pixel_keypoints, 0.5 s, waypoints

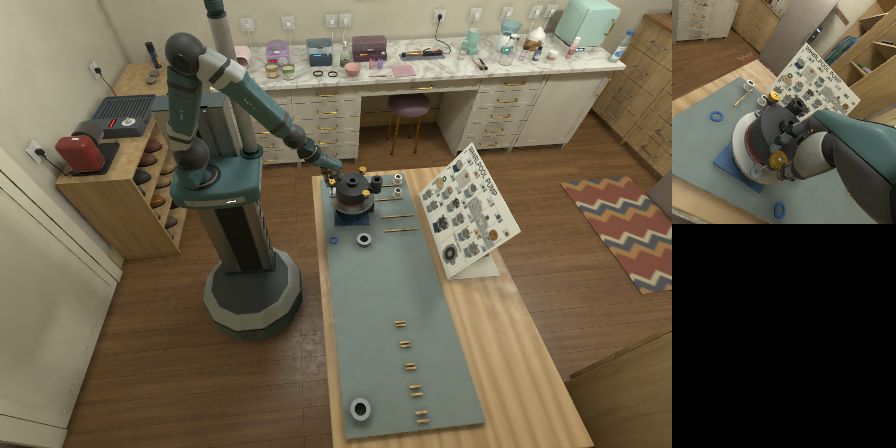R -16 -156 1213, 1 63 78, 100 2 -3, 0, tips 1 37 125, 28 58 126, 7 44 69. Base. Camera 1921, 0 -63 -78

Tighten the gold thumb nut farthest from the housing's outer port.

R494397500492435500497435500t517511495i491489494m500500500 B500500500
